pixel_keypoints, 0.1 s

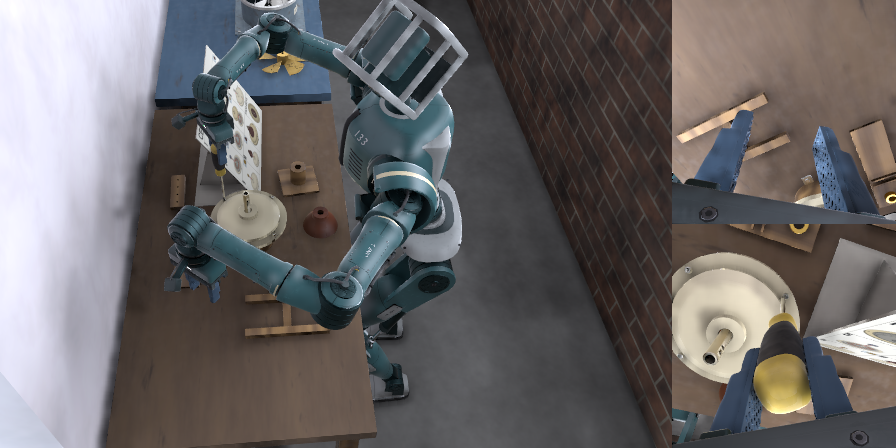R -298 -175 1587, -3 65 76, -56 -64 52, 29. L -275 137 1299, -3 64 77, -82 -45 34, 46. Base. Camera 1371, 3 -64 -76

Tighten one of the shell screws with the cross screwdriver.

R378345502383403506383395498 L360545500 B500500500
